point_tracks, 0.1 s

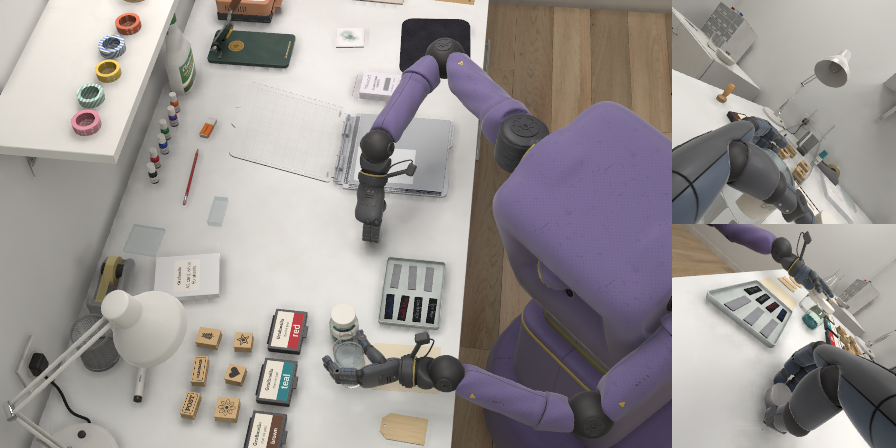R 88 16 2151, 4 61 79, -26 77 -58, 25, tips 17 18 106, 26 59 107, 7 59 107. L 19 247 1881, -70 -49 52, 71 -58 40, 74, tips 17 5 105, 26 -85 106, 7 -85 106. Camera 1729, -5 -61 -79
0: (373.6, 196.6, 2.056)
1: (376.5, 222.6, 2.164)
2: (371.8, 238.1, 2.138)
3: (0.017, 0.018, 0.106)
4: (0.026, 0.059, 0.107)
5: (0.007, 0.059, 0.107)
10: (388.7, 384.0, 1.818)
11: (361.2, 333.8, 1.900)
12: (327.5, 363.9, 1.862)
13: (0.017, 0.005, 0.105)
14: (0.026, -0.085, 0.106)
15: (0.007, -0.085, 0.106)

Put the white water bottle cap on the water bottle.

0: (373.6, 196.9, 2.057)
1: (375.6, 225.7, 2.160)
2: (372.7, 235.6, 2.143)
3: (0.019, 0.039, 0.099)
4: (0.026, 0.044, 0.100)
5: (0.007, 0.050, 0.103)
10: (388.5, 384.1, 1.818)
11: (360.8, 334.1, 1.899)
12: (327.6, 363.7, 1.862)
13: (0.017, 0.007, 0.105)
14: (0.026, -0.080, 0.106)
15: (0.007, -0.080, 0.106)
